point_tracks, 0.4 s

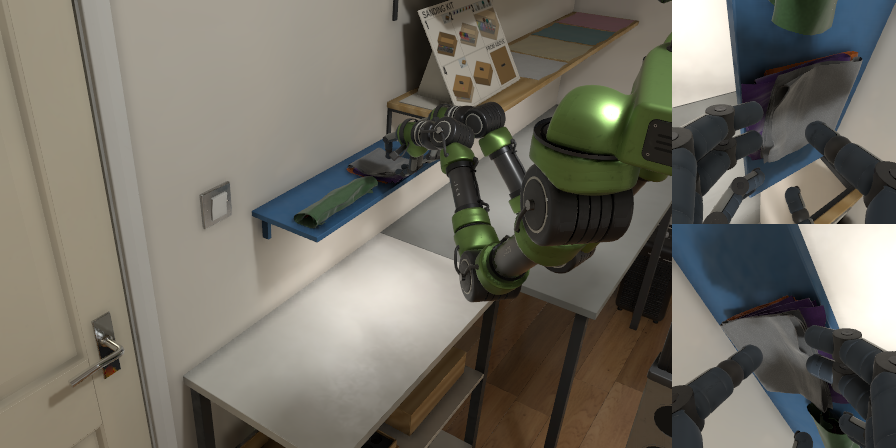R 211 -194 1740, -49 49 72, 37 86 -35, 30, tips 0 -24 146, 12 23 147, -12 23 147. L 152 -158 1674, -26 39 88, -66 -74 13, 30, tips 0 24 146, 12 -23 146, -12 -22 146. Camera 1093, 1 -87 -50
0: (443.7, 121.2, 1.654)
1: (411.9, 141.1, 1.748)
2: (419.7, 156.9, 1.731)
3: (0.000, -0.024, 0.146)
4: (0.012, 0.023, 0.147)
5: (-0.012, 0.023, 0.147)
10: (412.6, 136.2, 1.568)
11: (388.6, 153.1, 1.677)
12: (401.9, 167.5, 1.671)
13: (0.000, 0.024, 0.146)
14: (0.012, -0.023, 0.146)
15: (-0.012, -0.022, 0.146)

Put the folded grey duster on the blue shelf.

0: (447.6, 121.9, 1.647)
1: (414.9, 140.6, 1.743)
2: (424.0, 158.9, 1.723)
3: (0.000, -0.028, 0.146)
4: (0.012, 0.027, 0.147)
5: (-0.012, 0.027, 0.147)
10: (416.1, 137.5, 1.559)
11: (390.7, 153.2, 1.669)
12: (406.2, 170.1, 1.661)
13: (0.000, 0.028, 0.146)
14: (0.012, -0.027, 0.146)
15: (-0.012, -0.027, 0.146)
